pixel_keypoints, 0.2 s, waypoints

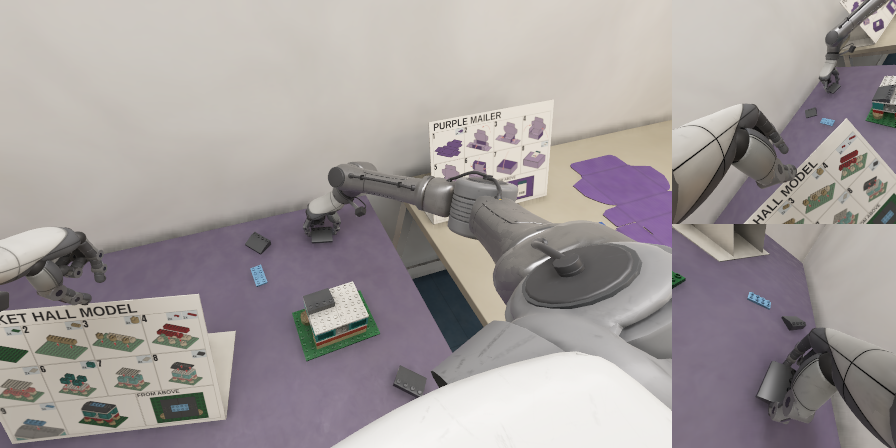R -43 26 974, 0 66 75, -100 4 -3, 38, tips 13 14 134, 16 88 136, 7 47 73, -11 44 64. L -380 96 493, 0 65 76, -14 75 -65, 10, tips 15 -32 135, 16 -69 135, 7 -47 80, -11 -43 72. Base. Camera 778, 0 -66 -75

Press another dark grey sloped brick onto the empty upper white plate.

R484460478492503480478504480t501517498i502482498m500500497r500501497 L201519500249605497263576503t500500500i500500501m500500500r500500500 B500500500
